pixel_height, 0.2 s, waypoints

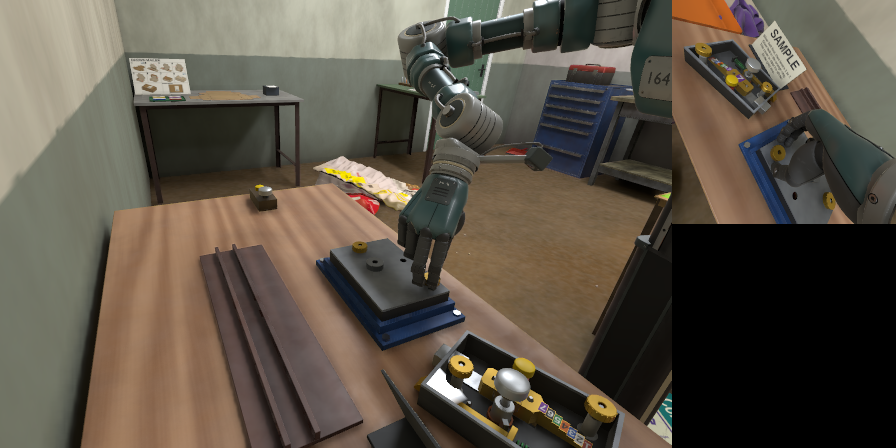R 154 294 442, 0 100 1, -53 1 -85, 31, tips 14 23 124, 24 69 125, 6 70 125, -10 40 64, -22 40 57. Base. Camera 361, 2 45 89, 100 -4 0

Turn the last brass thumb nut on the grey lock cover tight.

R431271067499464500499t500499500i500500500m500500500r500500502l501499502 B500500500
